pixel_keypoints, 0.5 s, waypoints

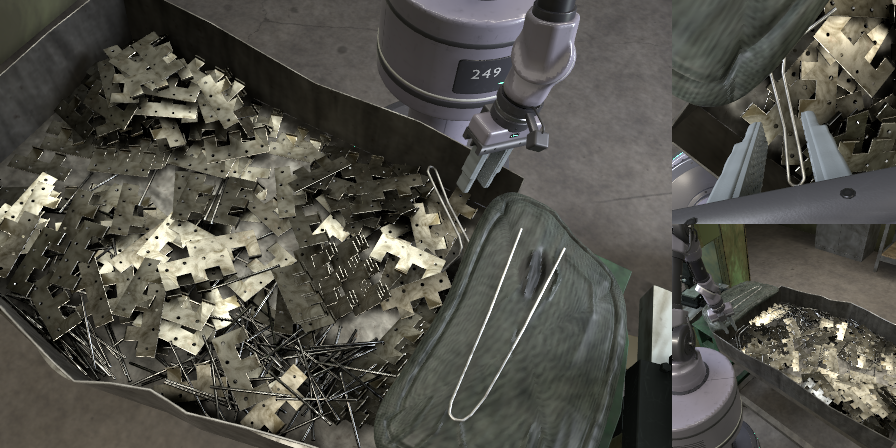R 237 -74 1108, -21 62 75, -88 22 -42, 33. Camera 1042, 1 -52 -86

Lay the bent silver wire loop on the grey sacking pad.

R640424572628486566605495568
